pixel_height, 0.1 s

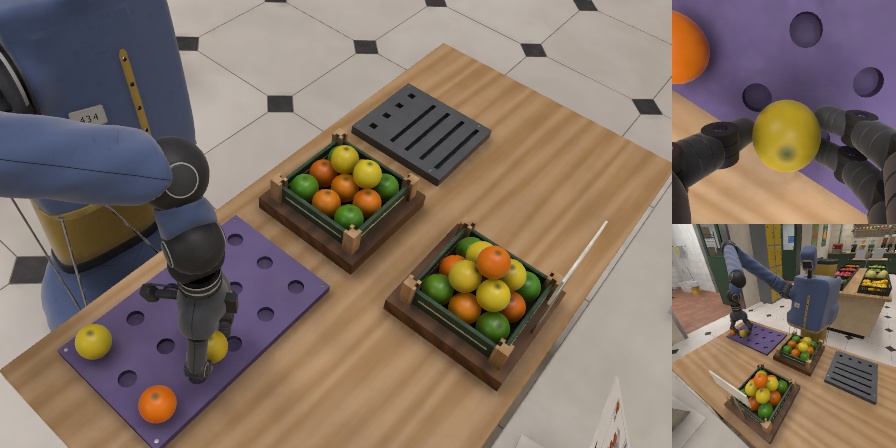R -126 894 470, 0 100 -1, 12 1 99, 45, tips 0 -34 176, 15 34 177, -15 33 178. Base. Camera 945, 6 77 63, 100 -8 0

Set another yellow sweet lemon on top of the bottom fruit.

R235314064502484500485t500512497i500491498m500490498 B500500500
